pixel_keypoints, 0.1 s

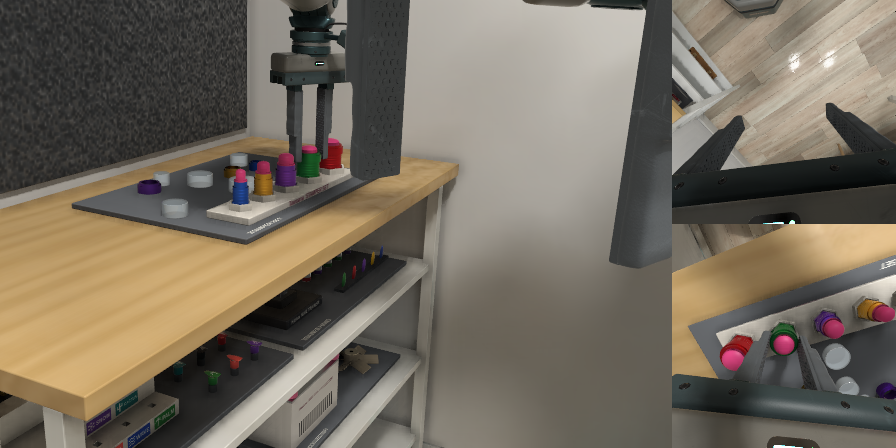R -47 -121 1280, -4 95 30, -80 15 -58, 43. L 62 -17 307, -3 95 30, 62 26 -74, 128. Base. Camera 341, 3 -95 -30

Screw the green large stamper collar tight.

R474286500486391498458395502 L681074500817509500533388500 B500500500
